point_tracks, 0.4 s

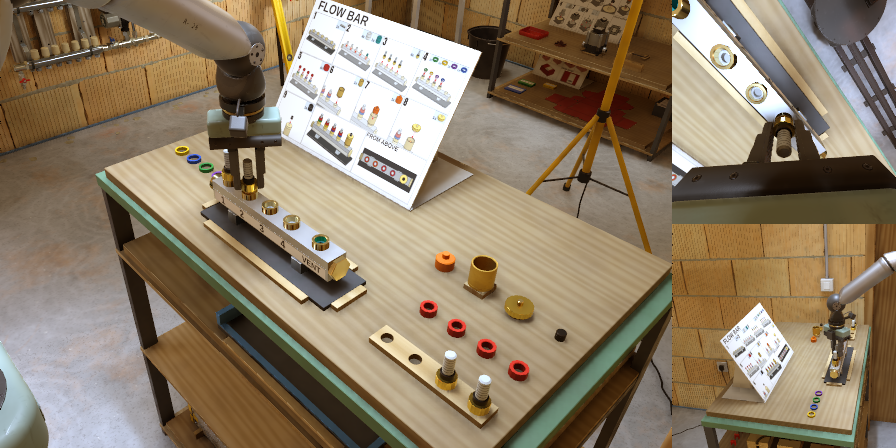R -144 -72 1010, -2 80 59, -99 7 -13, 27. Base. Camera 668, 2 -80 -59
0: (242.6, 113.2, 0.939)
1: (262.0, 178.5, 1.013)
2: (233.6, 180.2, 1.007)
base: (0.000, 0.000, 0.000)

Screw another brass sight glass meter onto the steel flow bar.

0: (242.2, 115.3, 0.940)
1: (251.4, 183.8, 1.005)
2: (243.8, 178.9, 1.017)
